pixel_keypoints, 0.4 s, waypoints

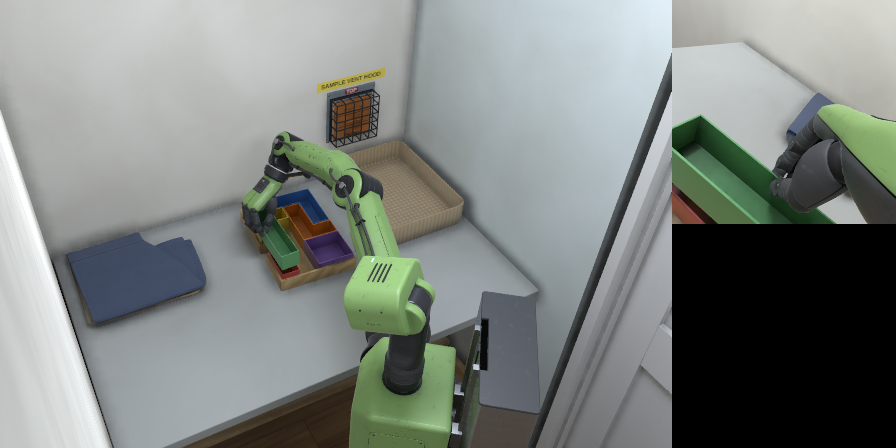R -187 15 1801, 0 84 54, -76 35 -54, 0, tips 17 41 123, 21 53 126, 5 50 125, -12 47 121. Base. Camera 1305, 2 -76 -65

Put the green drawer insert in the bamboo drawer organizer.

R424447500431504501422511499t501534481i497475487m500491495r501496498 B500500481
